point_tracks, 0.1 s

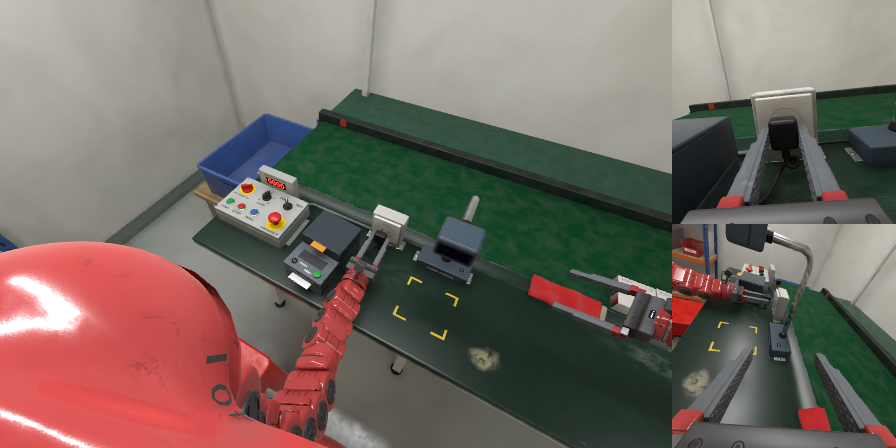R 496 143 665, -65 -26 72, 63 -71 31, 80. L 127 47 916, 48 -69 54, 87 38 -30, 35. Camera 802, 0 -64 -77
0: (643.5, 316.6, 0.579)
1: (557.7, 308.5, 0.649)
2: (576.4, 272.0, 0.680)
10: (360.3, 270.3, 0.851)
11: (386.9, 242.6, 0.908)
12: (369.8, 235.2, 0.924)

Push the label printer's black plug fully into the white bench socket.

0: (643.7, 316.9, 0.578)
1: (557.9, 308.7, 0.649)
2: (576.6, 272.2, 0.680)
10: (362.3, 267.7, 0.856)
11: (387.1, 239.5, 0.913)
12: (373.1, 233.6, 0.927)
